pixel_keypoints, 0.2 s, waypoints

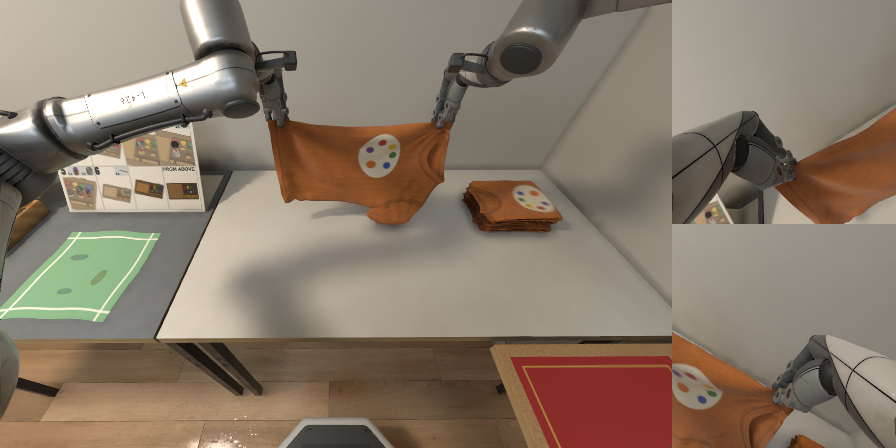R 229 -231 567, -8 53 85, 0 -85 53, 0, tips 17 41 136, 25 54 135, 6 56 136, -11 52 131. L -121 -234 566, 7 53 85, -1 85 -53, 0, tips 17 -40 135, 26 -52 135, 6 -54 136, -11 -51 131. Base. Head 0 46. Camera 559, 0 -69 -72

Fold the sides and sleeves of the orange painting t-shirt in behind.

R642224470613323476610312481t503522492i498492496m499494497r500501500 L433221471450319479451310479t502479492i496509497m500506497r500500500 B500500500
